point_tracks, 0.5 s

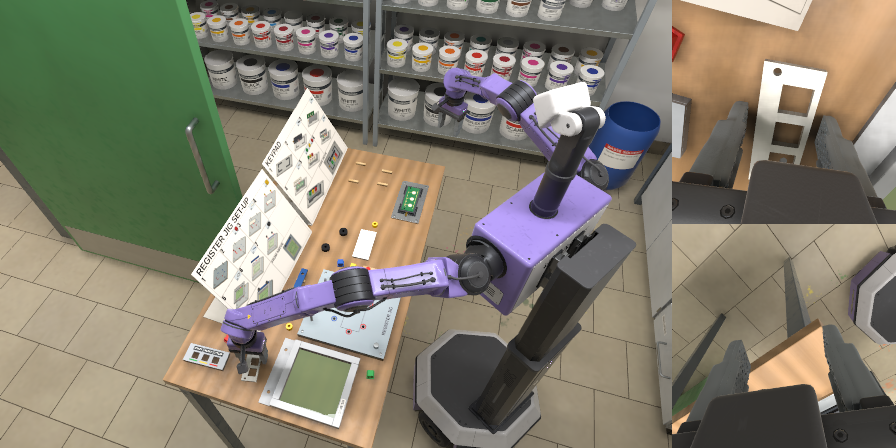R 426 -362 1798, 4 63 78, 70 54 -47, 62. L -240 386 1381, 5 63 78, 99 7 -11, 58. Base. Camera 1321, -4 -63 -78
0: (452.8, 100.7, 1.704)
1: (439.2, 122.3, 1.817)
2: (456.8, 131.9, 1.778)
10: (244.4, 337.7, 1.287)
11: (265.4, 357.3, 1.376)
12: (239.4, 354.6, 1.385)
base: (0.000, 0.000, 0.000)

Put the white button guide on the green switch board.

0: (452.8, 100.7, 1.704)
1: (439.3, 122.3, 1.817)
2: (456.9, 131.9, 1.778)
10: (244.6, 338.2, 1.288)
11: (261.5, 357.3, 1.378)
12: (243.5, 355.5, 1.384)
